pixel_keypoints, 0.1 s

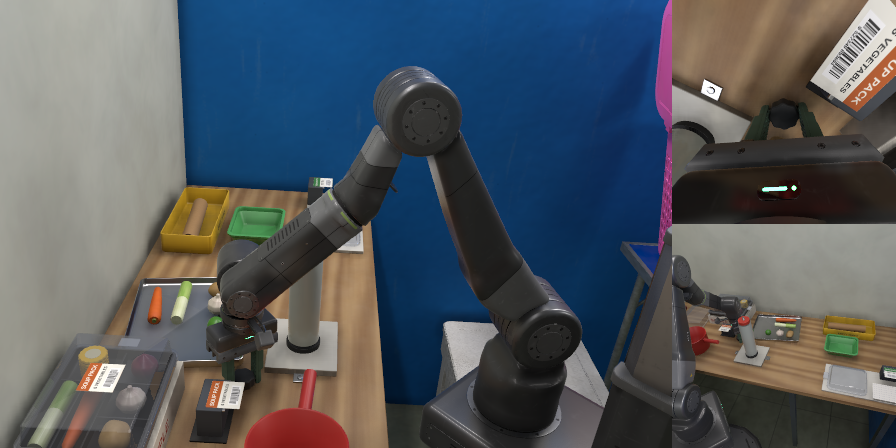R -161 269 1099, -6 89 45, -81 23 -54, 40. Base. Camera 762, 6 -89 -45

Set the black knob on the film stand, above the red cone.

R406638497412719487401726506 B500500500
